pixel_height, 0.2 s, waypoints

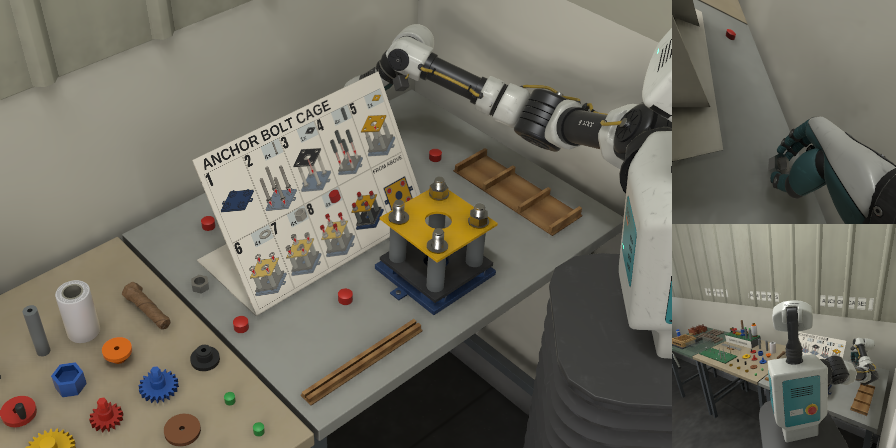R 28 1181 1663, -1 100 0, -99 -1 10, 26, tips 14 23 125, 20 66 127, 2 62 131, -10 40 66, -21 39 60. Base. Camera 1237, -1 66 75, 100 2 0

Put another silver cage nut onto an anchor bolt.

R359115083501500498485t500518496i500498500m501490498r500499499l500500500 B500500500
